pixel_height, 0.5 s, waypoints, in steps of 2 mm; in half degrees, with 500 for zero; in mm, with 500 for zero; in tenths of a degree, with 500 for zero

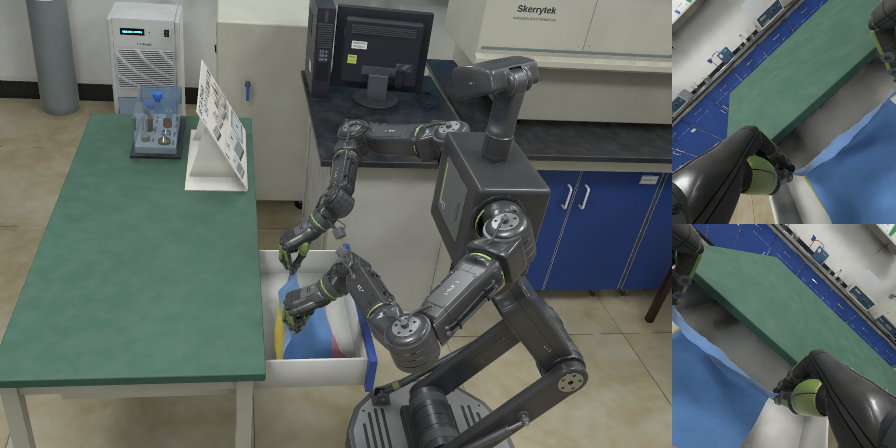R -12 1112 1470, -3 100 -1, -97 -3 -23, 0, tips 14 44 125, 21 51 126, 7 48 126, -10 43 56, -22 42 51. L 10 1113 1249, -4 100 1, 100 4 0, 0, tips 13 -43 124, 21 -50 126, 5 -47 125, -10 -43 56, -22 -42 51. Base. Camera 1918, 5 55 84, 100 -9 0

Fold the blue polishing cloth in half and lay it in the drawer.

R301274393501500497501t504526488i498486494m498488494r500499500l501499501 L307331393500500498500t504476489i498514494m501511493r500500500l500500500 B500500500
